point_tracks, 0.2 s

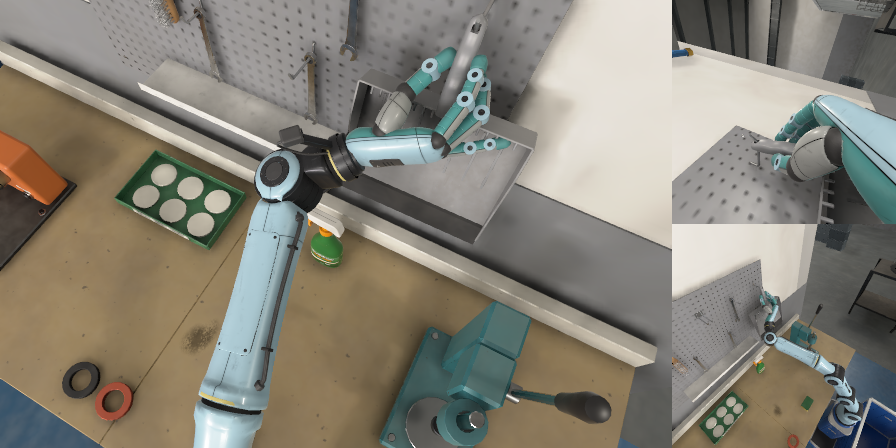R 143 -193 547, 51 -86 -9, 79 51 -34, 16, tips 20 48 147, 27 83 152, 4 80 146, -15 67 138, -45 147 101. Camera 1093, 1 -44 -90
0: (401.3, 150.3, 0.558)
1: (440.0, 58.2, 0.553)
2: (466.1, 69.6, 0.541)
3: (0.020, 0.048, 0.147)
4: (0.027, 0.083, 0.152)
5: (0.004, 0.080, 0.146)
6: (-0.015, 0.067, 0.138)
7: (-0.045, 0.147, 0.101)

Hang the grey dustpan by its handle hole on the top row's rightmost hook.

0: (401.2, 150.2, 0.558)
1: (434.6, 55.9, 0.556)
2: (471.7, 72.0, 0.539)
3: (0.022, 0.034, 0.148)
4: (0.027, 0.093, 0.152)
5: (0.004, 0.087, 0.145)
6: (-0.013, 0.073, 0.137)
7: (-0.047, 0.149, 0.098)
